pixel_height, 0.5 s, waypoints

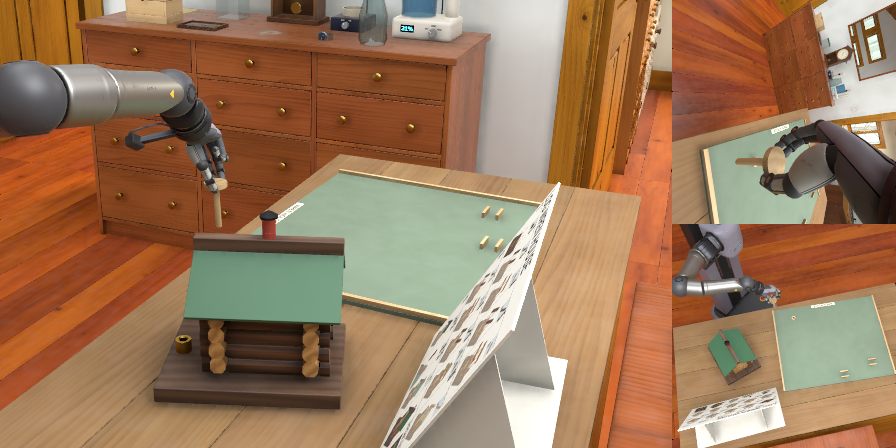R -190 482 1343, 32 95 0, 1 0 100, 32, tips 13 16 105, 20 61 106, 6 60 105, -8 35 48. Base. Camera 643, 1 38 92, 100 -2 0

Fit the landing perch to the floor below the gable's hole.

R207182161500495500485t501511498i499493499m500494499r500501499 B500500500
